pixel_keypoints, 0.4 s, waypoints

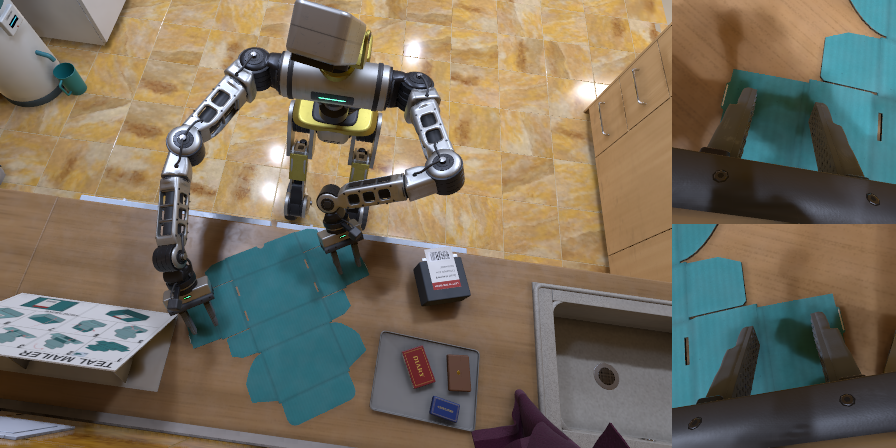R -341 260 1045, 24 86 45, -92 35 -19, 45. L 35 115 1125, 24 86 44, -91 35 -19, 45. Base. Camera 1120, 5 -37 -93

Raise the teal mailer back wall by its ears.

R352597519382643518358658518 L501509518501570517521557517 B500500500
